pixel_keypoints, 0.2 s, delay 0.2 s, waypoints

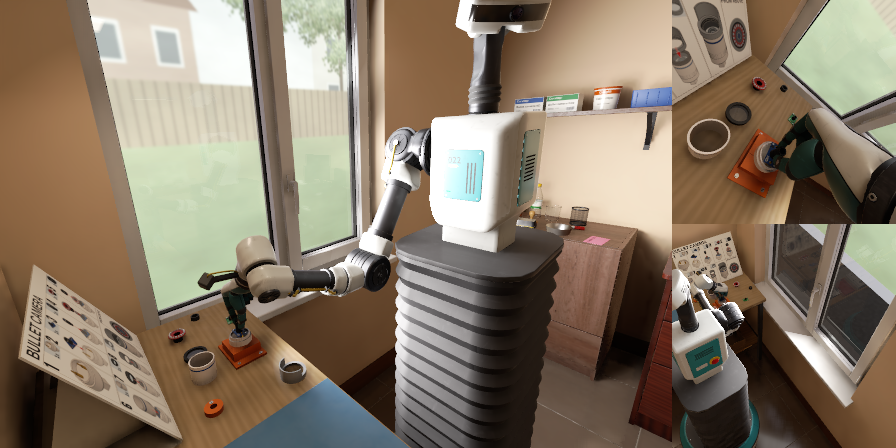R -239 239 781, 4 96 28, -68 -18 71, 3, tips 15 33 124, 16 58 126, 7 45 63, -10 43 56, -22 42 51. Base. Camera 520, -5 -96 -28

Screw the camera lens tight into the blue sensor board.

R395577499403646503401642496t499499500i500501500m500500500r500500500l500500500 B500500500
